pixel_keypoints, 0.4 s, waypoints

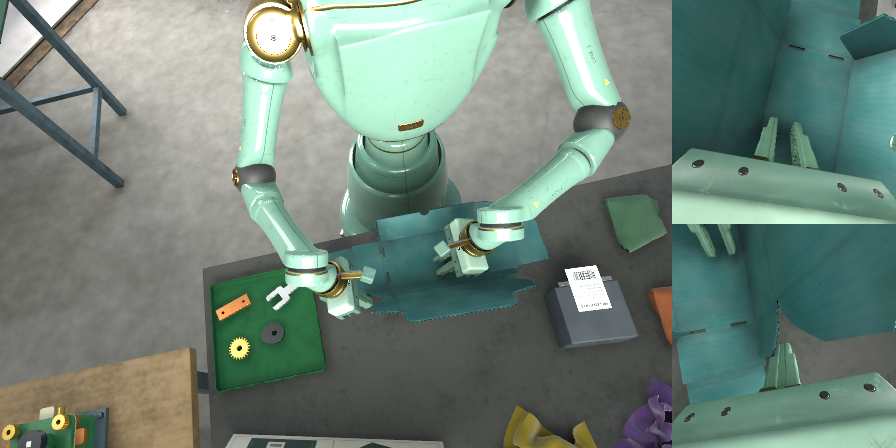R 65 168 914, 57 43 70, 10 81 -58, 0. L 234 90 943, -30 44 85, -13 -90 42, 19. Base. Camera 941, -14 -40 -91

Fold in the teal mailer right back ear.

R511539520537566522538579522 L632529514601546514606574512 B500500500
